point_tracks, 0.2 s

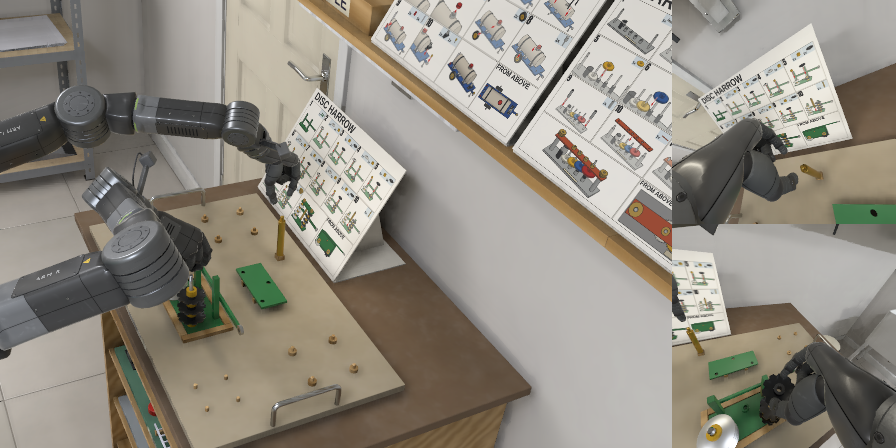R -273 64 1568, 5 53 85, 95 24 -20, 21, tips 15 22 124, 16 71 126, 7 45 63, -10 43 56, -22 42 51. L -116 -63 1787, -6 84 53, -67 37 -65, 19, tips 15 -23 124, 15 -70 125, 6 -44 74, -10 -41 66, -21 -39 59. Base. Camera 1157, 9 -82 -56
0: (177.2, 223.3, 1.466)
1: (180.5, 253.9, 1.572)
2: (200.4, 259.3, 1.564)
3: (0.015, 0.022, 0.124)
4: (0.016, 0.071, 0.126)
5: (0.007, 0.045, 0.063)
6: (-0.010, 0.043, 0.056)
7: (-0.022, 0.042, 0.051)
10: (282.2, 143.7, 1.723)
11: (274.6, 196.7, 1.775)
12: (287.3, 190.5, 1.800)
13: (0.015, -0.023, 0.124)
14: (0.015, -0.070, 0.125)
15: (0.006, -0.044, 0.074)
16: (-0.010, -0.041, 0.066)
17: (-0.021, -0.039, 0.059)
base: (0.000, 0.000, 0.000)

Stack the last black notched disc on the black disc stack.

0: (175.8, 225.5, 1.471)
1: (182.7, 256.9, 1.575)
2: (195.3, 260.3, 1.570)
3: (0.016, 0.034, 0.122)
4: (0.017, 0.058, 0.123)
6: (-0.011, 0.042, 0.056)
7: (-0.021, 0.041, 0.051)
10: (282.2, 144.9, 1.724)
11: (274.7, 197.8, 1.776)
12: (287.3, 191.6, 1.801)
13: (0.016, -0.023, 0.124)
